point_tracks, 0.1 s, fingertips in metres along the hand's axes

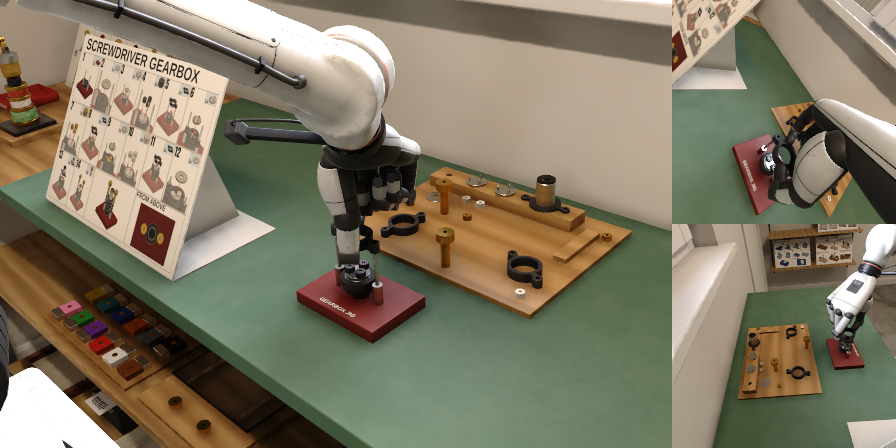R 25 25 925, 8 87 49, 16 -50 85, 23, tips 24 37 154, 24 98 156, 9 64 89, -14 60 79, -31 60 72. Base. Camera 566, -8 -87 -49
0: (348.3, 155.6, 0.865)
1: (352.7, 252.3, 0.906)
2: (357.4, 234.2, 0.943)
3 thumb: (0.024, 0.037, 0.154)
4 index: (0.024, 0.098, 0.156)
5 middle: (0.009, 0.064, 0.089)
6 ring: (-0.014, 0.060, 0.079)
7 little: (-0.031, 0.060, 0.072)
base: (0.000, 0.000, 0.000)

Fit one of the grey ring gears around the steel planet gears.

0: (348.6, 159.5, 0.867)
1: (353.9, 252.6, 0.914)
2: (356.9, 240.7, 0.938)
3 thumb: (0.024, 0.044, 0.152)
4 index: (0.025, 0.091, 0.154)
5 middle: (0.009, 0.065, 0.089)
6 ring: (-0.014, 0.060, 0.080)
7 little: (-0.030, 0.059, 0.072)
